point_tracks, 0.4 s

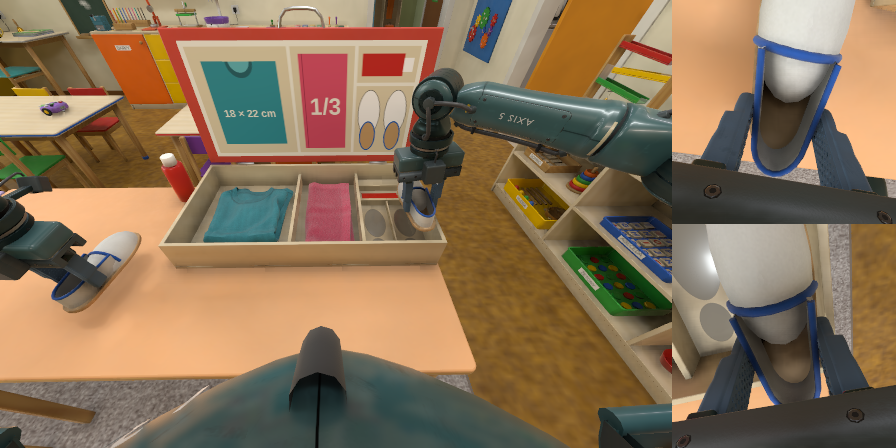R 175 -42 508, 10 73 68, 99 -11 -3, 43. L -423 90 403, 1 65 76, 100 2 -3, 43. Base. Head -3 45. Camera 450, 0 -71 -71
0: (427.7, 148.9, 0.426)
1: (403.6, 204.4, 0.508)
2: (434.0, 200.9, 0.507)
10: (3.7, 232.1, 0.312)
11: (98.0, 277.8, 0.402)
12: (61.0, 276.8, 0.404)
base: (0.000, 0.000, 0.000)
head: (-0.051, 0.787)

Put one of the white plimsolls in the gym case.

0: (425.5, 146.2, 0.435)
1: (404.4, 200.8, 0.517)
2: (429.9, 198.4, 0.515)
10: (3.4, 232.1, 0.311)
11: (96.2, 277.7, 0.402)
12: (62.4, 276.8, 0.403)
head: (-0.049, 0.787)
